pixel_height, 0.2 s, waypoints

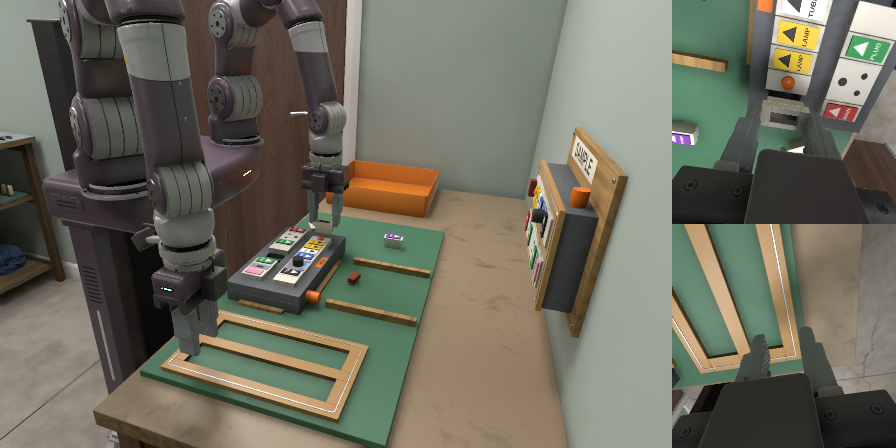R -184 398 501, 0 100 1, -33 1 -95, 33. L -15 379 901, 0 100 1, -95 0 33, 44. Base. Camera 481, 1 40 92, 100 -3 0

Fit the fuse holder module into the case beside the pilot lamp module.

R198335084 L324221095500500500490 B500500500
